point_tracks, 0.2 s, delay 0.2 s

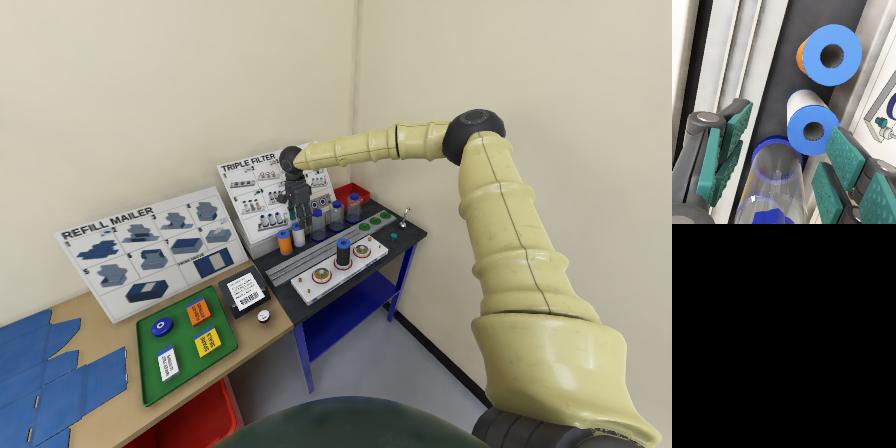R -133 -19 847, 0 79 62, -61 -49 62, 58. Base. Head -16 39. Camera 1465, 0 -78 -63
0: (296.2, 190.2, 0.773)
1: (305.2, 223.0, 0.823)
2: (294.5, 213.2, 0.872)
base: (0.000, 0.000, 0.000)
head: (-0.286, 0.679)

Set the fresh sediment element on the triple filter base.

0: (291.0, 190.3, 0.790)
1: (300.1, 222.3, 0.841)
2: (289.8, 212.5, 0.889)
